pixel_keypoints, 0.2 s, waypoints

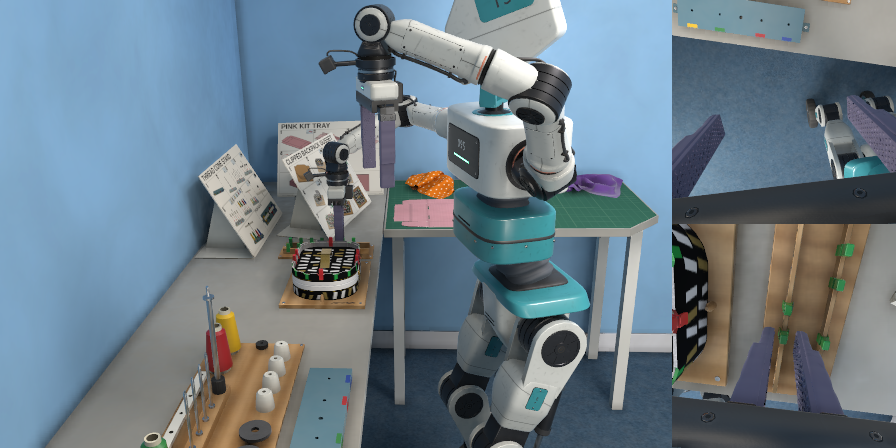R 11 36 2050, 4 94 34, 10 -34 94, 21. L 76 -97 1236, 4 94 34, -18 -32 93, 128. Base. Camera 790, -4 -94 -34

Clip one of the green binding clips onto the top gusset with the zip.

R501465502502524502503517502 B500500500
